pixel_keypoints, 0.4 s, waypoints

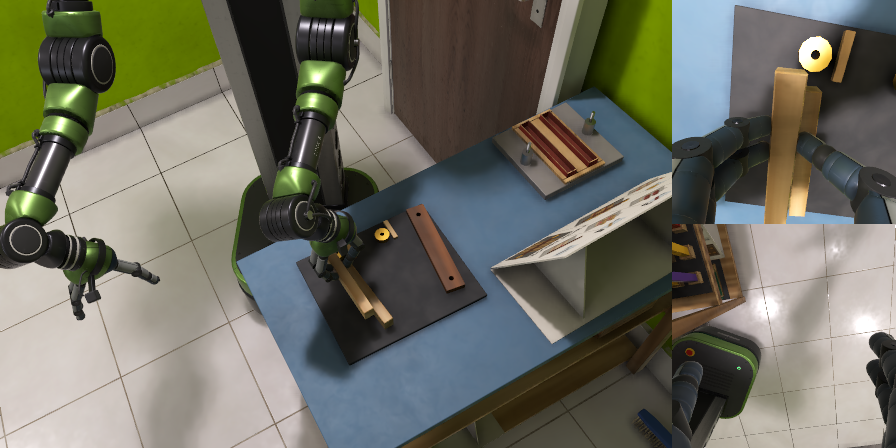R -422 134 1165, 11 58 81, -91 38 -15, 126, tips 0 -75 146, 12 74 147, -12 74 147. L 7 84 1202, 10 56 82, 86 -46 21, 15, tips 0 16 145, 12 -16 147, -12 -16 147. Base. Camera 1122, -11 -56 -82

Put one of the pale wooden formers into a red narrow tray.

R253552500317580500243624500 L564425513569478510561485513t500484494i500515494m500512495 B500500500
